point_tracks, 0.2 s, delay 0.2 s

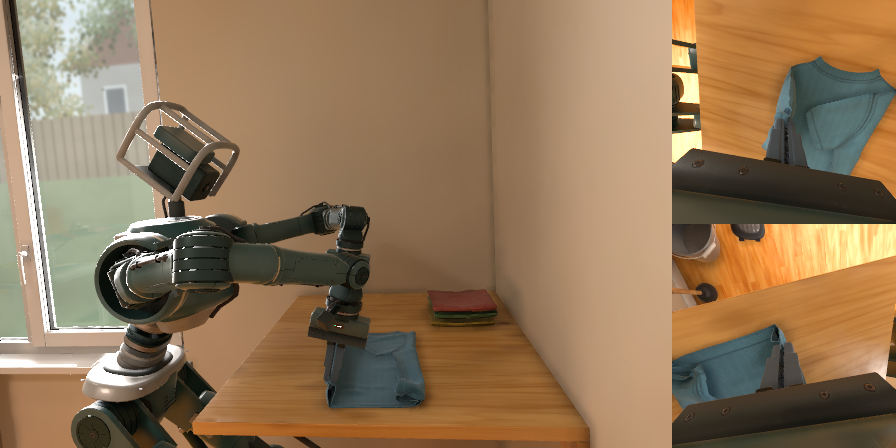R -9 292 973, -17 98 14, -97 -19 13, 3. L 18 191 1276, -11 98 13, 98 13 -13, 2. Base. Camera 451, -6 -99 -11
0: (340.8, 314.6, 0.956)
1: (336.2, 374.6, 0.972)
2: (324.4, 371.9, 0.975)
10: (347.6, 252.0, 1.260)
11: (346.5, 298.7, 1.275)
12: (338.0, 297.4, 1.278)
base: (0.000, 0.000, 0.000)

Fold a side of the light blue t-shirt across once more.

0: (357.9, 316.4, 0.953)
1: (348.1, 375.9, 0.969)
2: (335.6, 372.0, 0.972)
10: (373.4, 254.2, 1.253)
11: (368.2, 300.7, 1.269)
12: (360.5, 299.0, 1.271)
